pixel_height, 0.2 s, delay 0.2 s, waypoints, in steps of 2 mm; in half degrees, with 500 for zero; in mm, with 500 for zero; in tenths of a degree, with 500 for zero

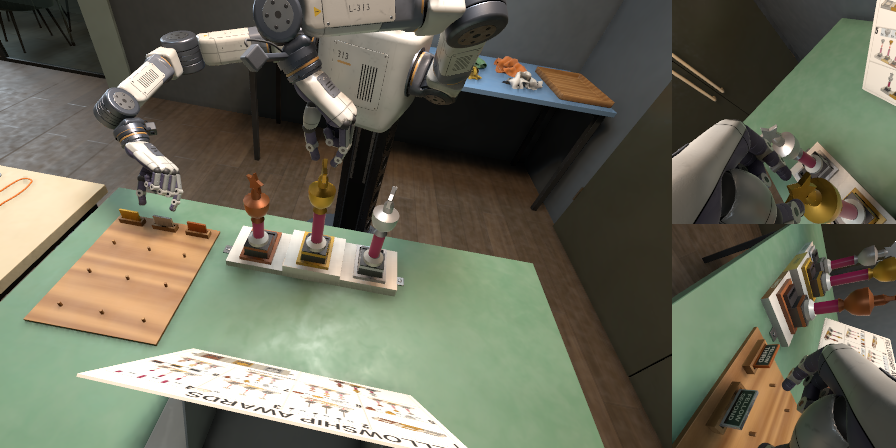R -358 548 588, -8 82 -57, 99 0 -14, 38, tips 15 10 124, 15 83 126, 6 44 74, -10 40 66, -21 39 59. L 20 323 506, -1 100 0, -93 -1 36, 10, tips 15 -29 125, 16 -65 126, 7 -43 74, -10 -40 66, -21 -39 59. Base. Camera 1417, 8 69 72, 99 -12 0

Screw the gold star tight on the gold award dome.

R157202435501501499501t500500500i500500500m500499499r500500498l499500500 L324164539500485500493t500494500i500505500m500500500r500501499l500500500 B500499500
